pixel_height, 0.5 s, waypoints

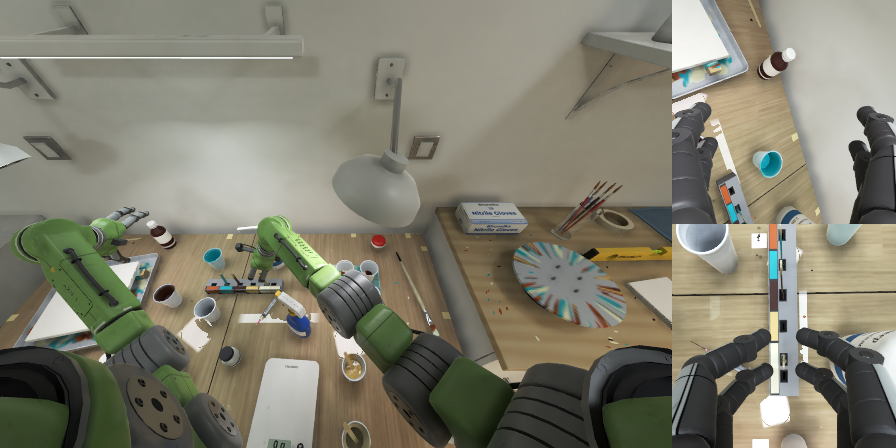R -277 704 404, -43 90 0, -2 0 100, 22, tips 18 -19 146, 18 19 146, -18 19 146, -18 -19 146. L -621 524 423, -30 71 64, 30 -56 77, 126, tips 18 74 147, 18 -74 147, -18 -74 147, -18 74 147. Base. Head 0 48. Camera 834, 0 74 67, 100 0 0

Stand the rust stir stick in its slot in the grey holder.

R277254186495528513499t500500500i500500500m500500500r500500500 L160238284475572529468t500483500i500522500m500522500r500478500 B500500500
